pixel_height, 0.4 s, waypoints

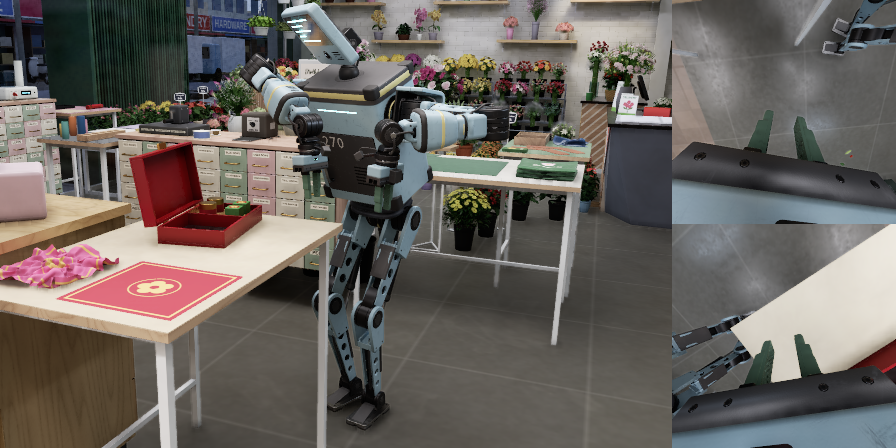R -65 412 1972, 8 99 -7, -64 0 -77, 30. L 138 409 1798, -5 100 5, 65 -1 76, 30. Base. Camera 525, 0 25 97, 100 -2 0

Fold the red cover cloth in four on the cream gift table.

R311193112 L381206116 B471571437
